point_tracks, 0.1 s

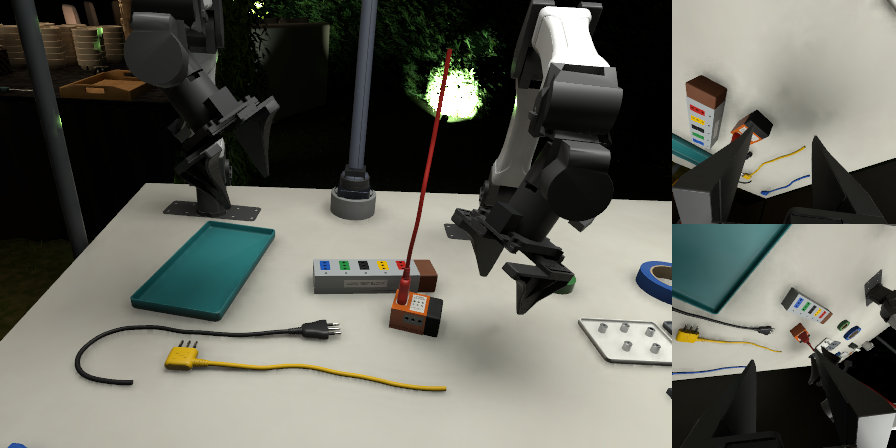R -129 -54 623, 57 77 28, 57 -62 54, 75. L 228 86 604, -38 83 41, 37 55 -75, 75. Camera 423, 5 -89 -45
0: (185.7, 112.1, 0.590)
1: (218.6, 204.7, 0.598)
2: (265.1, 165.8, 0.649)
10: (555.8, 212.4, 0.554)
11: (528.2, 311.1, 0.568)
12: (482.3, 265.0, 0.639)

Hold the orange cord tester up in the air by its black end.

0: (195.3, 110.9, 0.591)
1: (237.8, 199.2, 0.597)
2: (276.0, 159.0, 0.654)
10: (551.7, 216.3, 0.555)
11: (515.8, 312.4, 0.569)
12: (479.0, 265.4, 0.645)
